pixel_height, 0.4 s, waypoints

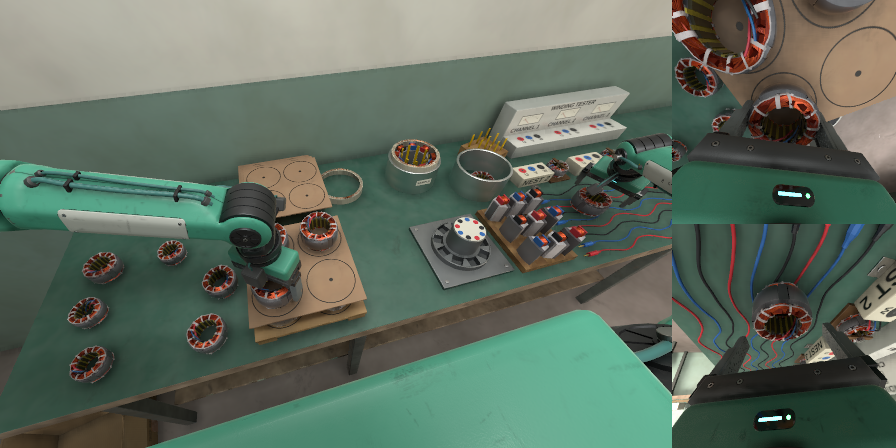R 775 545 580, 39 87 31, -61 -1 79, 110. L -121 489 250, 0 100 0, 93 0 -37, 86. Base. Head -16 50. Camera 612, 0 77 64, 100 0 0

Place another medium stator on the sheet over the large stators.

R592200030500501501501 L275287114500501500518 B500500500
